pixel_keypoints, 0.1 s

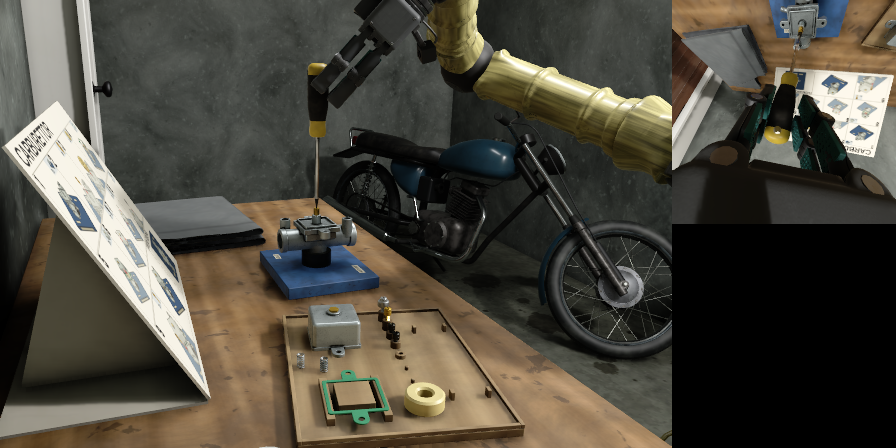R -4 -198 855, -68 70 23, -2 30 -95, 32. Camera 1164, 1 -96 -28

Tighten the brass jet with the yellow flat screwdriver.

R553197495497294481495295517
